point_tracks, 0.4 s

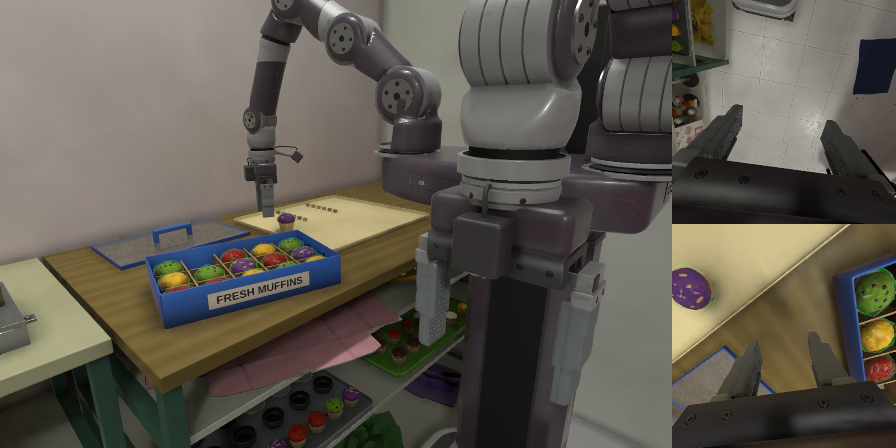R -180 -37 1047, 1 96 27, 36 25 -90, 55. L 121 98 318, 2 96 28, 72 18 -67, 94. Base. Camera 358, -2 -96 -28
0: (261.7, 161.5, 1.015)
1: (261.7, 205.4, 1.081)
2: (267.7, 211.8, 1.014)
10: (506.5, 197.9, 0.284)
11: (572.4, 381.5, 0.279)
12: (427.3, 323.2, 0.356)
base: (0.000, 0.000, 0.000)

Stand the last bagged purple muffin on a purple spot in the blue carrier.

0: (277.8, 157.6, 1.112)
1: (280.8, 197.7, 1.181)
2: (279.9, 203.8, 1.109)
10: (506.5, 197.6, 0.284)
11: (572.5, 381.1, 0.279)
12: (427.4, 323.0, 0.356)
